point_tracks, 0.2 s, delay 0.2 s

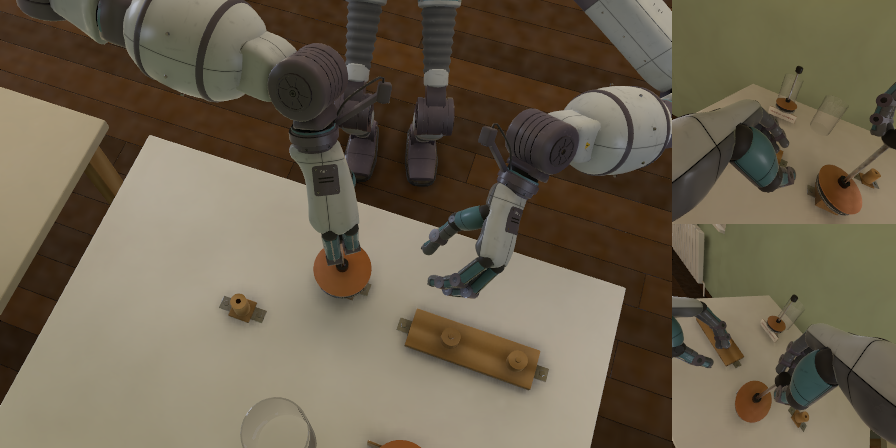R 4 10 1044, 3 40 92, 10 91 -40, 21, tips 21 37 154, 34 79 155, 10 79 155. L 162 64 1124, -71 41 57, -18 -89 41, 36, tips 21 -29 153, 30 -86 154, 6 -86 154. Base. Camera 2011, -4 -40 -92
0: (335.4, 195.3, 0.934)
1: (336.3, 217.5, 1.052)
2: (339.0, 242.6, 1.036)
3: (0.021, 0.037, 0.154)
4: (0.034, 0.079, 0.155)
5: (0.010, 0.079, 0.155)
10: (498.5, 232.8, 1.055)
11: (431.4, 246.7, 1.135)
12: (439.9, 278.7, 1.112)
13: (0.021, -0.029, 0.153)
14: (0.030, -0.086, 0.154)
15: (0.006, -0.086, 0.154)
base: (0.000, 0.000, 0.000)

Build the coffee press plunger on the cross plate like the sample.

0: (334.5, 194.9, 0.934)
1: (337.1, 223.0, 1.049)
2: (338.0, 237.3, 1.039)
3: (0.023, 0.059, 0.147)
4: (0.032, 0.070, 0.152)
5: (0.009, 0.070, 0.151)
10: (498.4, 232.7, 1.055)
11: (431.4, 246.6, 1.135)
12: (439.9, 278.7, 1.112)
13: (0.021, -0.030, 0.153)
